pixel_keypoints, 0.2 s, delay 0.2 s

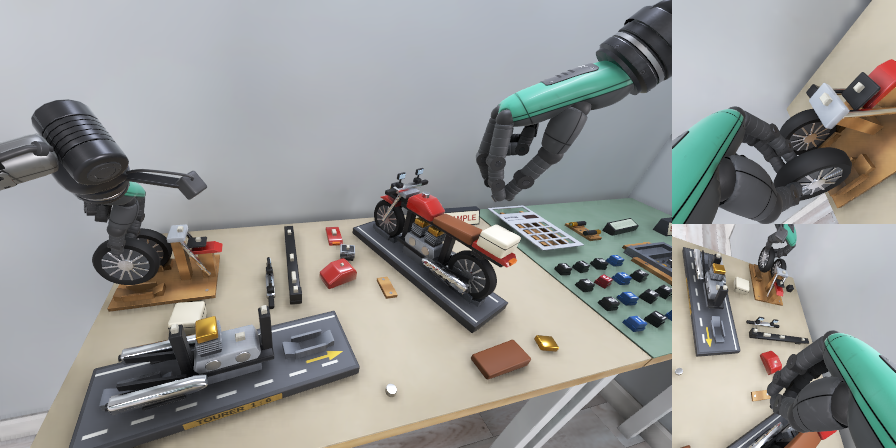R 198 -41 341, -7 84 54, -93 -25 27, 0, tips 16 44 124, 24 53 126, 5 50 125, -10 42 60, -21 40 55. L -338 28 462, -39 82 42, 25 53 -81, 15, tips 15 -31 124, 24 -61 125, 7 -61 125, -10 -41 58, -21 -40 52. Base. Camera 422, 7 -84 -54

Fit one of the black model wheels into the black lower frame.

R716274501t500502499i500499500m501498499r500500500l500500500 L292421497283529510287517485t502479493i498511496m499509496r499499499l500500500 B500500500
